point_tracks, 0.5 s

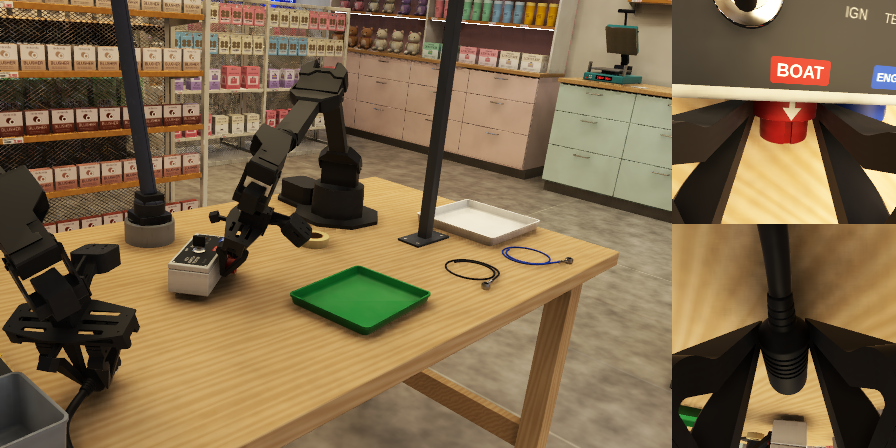R -299 191 783, 9 78 62, -99 -2 17, 28. L -192 75 1124, -36 81 47, 11 -47 88, 36. Camera 477, 8 -95 -32
0: (61.2, 308.8, 0.709)
1: (113.4, 376.9, 0.779)
2: (77.9, 374.6, 0.787)
10: (247.7, 210.2, 1.067)
11: (232.2, 256.8, 1.148)
12: (224.1, 273.2, 1.099)

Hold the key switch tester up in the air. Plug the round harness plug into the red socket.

0: (61.6, 273.3, 0.711)
1: (115.0, 348.9, 0.772)
2: (82.6, 349.5, 0.780)
10: (250.3, 185.7, 1.061)
11: (228.5, 234.7, 1.135)
12: (216.8, 245.6, 1.088)
